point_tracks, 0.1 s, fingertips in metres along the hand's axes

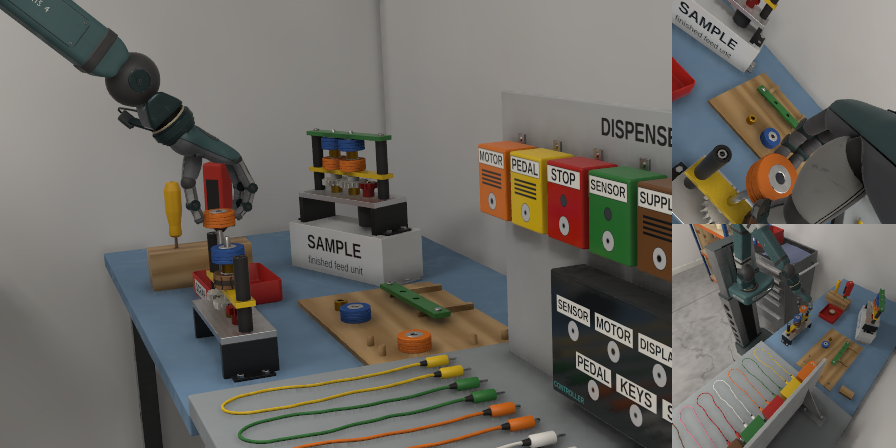R -177 -18 1598, 6 98 20, 90 -14 42, 42, tips 15 18 124, 21 76 125, 4 75 125. Base. Camera 1320, -6 -98 -20
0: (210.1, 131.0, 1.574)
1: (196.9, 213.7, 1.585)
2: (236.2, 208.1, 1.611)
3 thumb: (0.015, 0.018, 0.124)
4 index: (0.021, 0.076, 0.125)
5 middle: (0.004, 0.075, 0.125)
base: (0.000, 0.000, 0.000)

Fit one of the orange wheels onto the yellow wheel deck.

0: (210.3, 132.4, 1.575)
1: (201.9, 214.4, 1.588)
2: (231.7, 210.2, 1.608)
3 thumb: (0.016, 0.034, 0.121)
4 index: (0.021, 0.064, 0.123)
5 middle: (0.004, 0.071, 0.124)
